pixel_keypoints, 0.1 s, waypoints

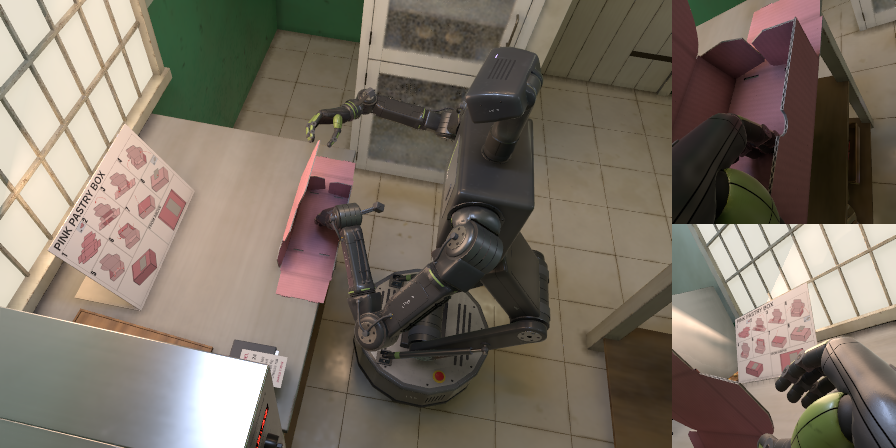R -44 -259 1553, -26 92 -30, -91 -34 -24, 40, tips 15 20 124, 21 76 126, 4 73 126, -13 74 121, -27 76 109. L 2 33 1505, 0 66 75, 39 69 -61, 96, tips 15 13 123, 21 -104 125, 4 -106 126, -13 -107 122, -28 -104 103. Base. Camera 2075, 4 -56 -83

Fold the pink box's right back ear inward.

R489332496485383488472375492t501515497i500490498m500494499r500494500l500494500 L500476504509538501493498503t500499500i500498499m501500500r500500500l500499499 B500500500
